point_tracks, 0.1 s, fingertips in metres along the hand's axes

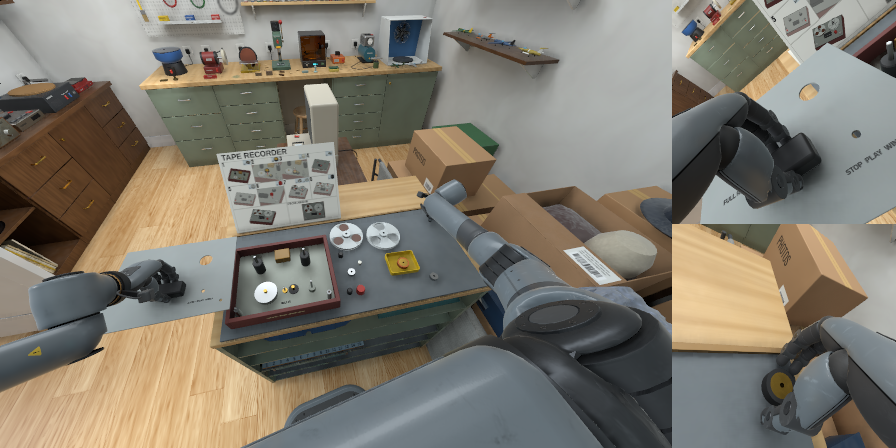R 399 -45 929, 0 66 75, 44 -67 60, 50, tips 17 13 124, 27 80 125, 6 80 125, -13 40 66. L -429 167 571, 0 67 75, 19 73 -65, 29, tips 17 -24 123, 26 -69 125, 6 -69 124, -15 -69 121. Base. Head -19 49. Camera 694, 0 -66 -75
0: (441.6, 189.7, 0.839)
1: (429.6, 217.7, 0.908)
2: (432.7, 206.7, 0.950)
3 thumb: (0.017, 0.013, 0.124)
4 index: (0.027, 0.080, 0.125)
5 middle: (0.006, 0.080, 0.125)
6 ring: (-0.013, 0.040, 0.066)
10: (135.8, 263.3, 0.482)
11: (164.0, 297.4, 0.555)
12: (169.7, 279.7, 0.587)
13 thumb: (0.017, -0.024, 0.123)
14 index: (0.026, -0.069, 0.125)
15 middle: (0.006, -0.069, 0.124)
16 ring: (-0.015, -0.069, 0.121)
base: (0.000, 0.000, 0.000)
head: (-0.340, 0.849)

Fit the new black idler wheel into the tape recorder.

0: (441.8, 189.7, 0.839)
1: (429.9, 217.2, 0.910)
2: (432.8, 207.2, 0.948)
3 thumb: (0.017, 0.018, 0.124)
4 index: (0.027, 0.075, 0.125)
5 middle: (0.006, 0.074, 0.125)
6 ring: (-0.013, 0.040, 0.065)
10: (135.2, 263.0, 0.479)
11: (164.5, 294.2, 0.558)
12: (168.4, 281.8, 0.580)
13 thumb: (0.024, -0.073, 0.097)
14 index: (0.022, -0.037, 0.112)
15 middle: (0.006, -0.051, 0.116)
16 ring: (-0.016, -0.062, 0.119)
